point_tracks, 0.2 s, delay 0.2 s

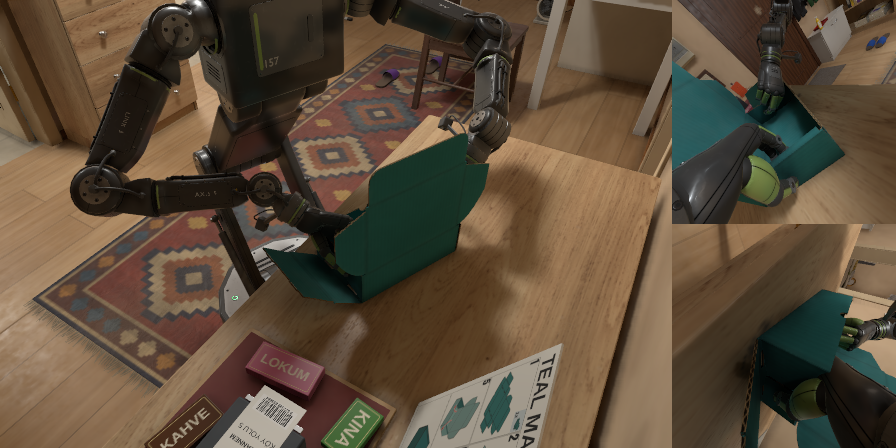R 23 88 975, 42 86 -28, 80 -21 56, 0, tips 16 41 123, 19 54 125, 8 51 124, -10 43 56, -22 42 51. L 198 -12 1073, -8 83 56, 83 -25 49, 14, tips 17 -27 124, 25 -56 124, 5 -56 123, -10 -44 54, -22 -42 51. Base. Camera 752, -3 -75 -67
0: (321.4, 215.2, 1.008)
1: (342.9, 269.6, 0.970)
2: (351.0, 266.9, 0.981)
3: (0.016, 0.041, 0.123)
4: (0.019, 0.054, 0.125)
5: (0.008, 0.051, 0.124)
6: (-0.010, 0.043, 0.056)
7: (-0.022, 0.042, 0.051)
10: (438.2, 167.6, 1.006)
11: (433.2, 215.5, 1.081)
12: (421.4, 219.4, 1.065)
13: (0.017, -0.027, 0.124)
14: (0.025, -0.056, 0.124)
15: (0.005, -0.056, 0.123)
16: (-0.010, -0.044, 0.054)
17: (-0.022, -0.042, 0.051)
base: (0.000, 0.000, 0.000)

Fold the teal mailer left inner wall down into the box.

0: (321.6, 215.9, 1.008)
1: (343.4, 270.1, 0.969)
2: (351.4, 267.4, 0.980)
3: (0.019, 0.071, 0.107)
4: (0.020, 0.038, 0.118)
5: (0.005, 0.040, 0.117)
7: (-0.021, 0.042, 0.051)
10: (439.8, 175.9, 1.020)
11: (432.5, 221.2, 1.098)
12: (422.2, 225.0, 1.083)
13: (0.015, -0.030, 0.125)
14: (0.023, -0.056, 0.126)
15: (0.006, -0.056, 0.126)
16: (-0.010, -0.041, 0.066)
17: (-0.021, -0.039, 0.060)
